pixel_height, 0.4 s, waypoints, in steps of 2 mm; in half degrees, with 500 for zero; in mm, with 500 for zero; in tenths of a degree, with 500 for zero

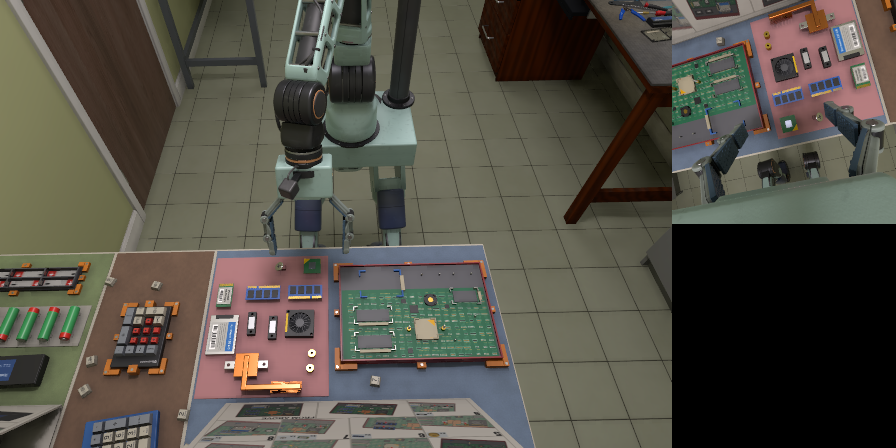R -62 705 469, 0 92 -38, -100 0 -2, 126. Base. Camera 1648, -1 80 60, 100 2 0

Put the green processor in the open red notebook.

R309249468500500499445
